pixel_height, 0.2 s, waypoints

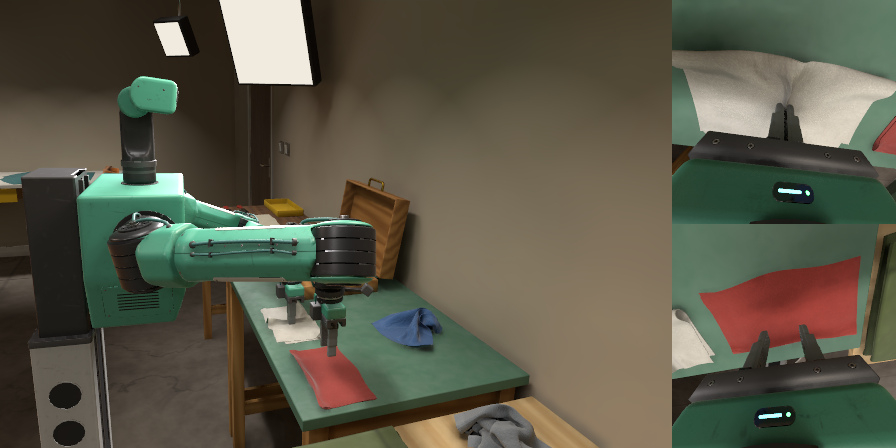R -1 572 1103, 0 100 0, 32 0 -95, 44. L -114 634 1385, 0 100 0, 35 0 -94, 2. Base. Camera 648, 1 24 97, 100 -3 0

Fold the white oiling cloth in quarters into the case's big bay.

R327345078500501500500 L290317018500500501501 B500500500
